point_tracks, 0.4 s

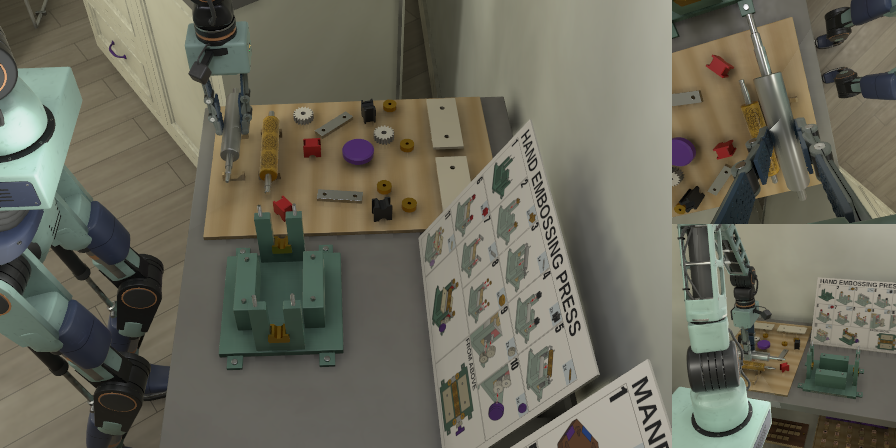R -179 -176 1363, 3 65 76, -100 3 1, 31. Base. Camera 1046, -3 -65 -76
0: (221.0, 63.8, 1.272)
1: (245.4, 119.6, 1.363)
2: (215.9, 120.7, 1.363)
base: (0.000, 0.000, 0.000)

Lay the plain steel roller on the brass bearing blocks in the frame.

0: (229.1, 72.8, 1.179)
1: (251.4, 132.3, 1.270)
2: (226.6, 133.2, 1.270)
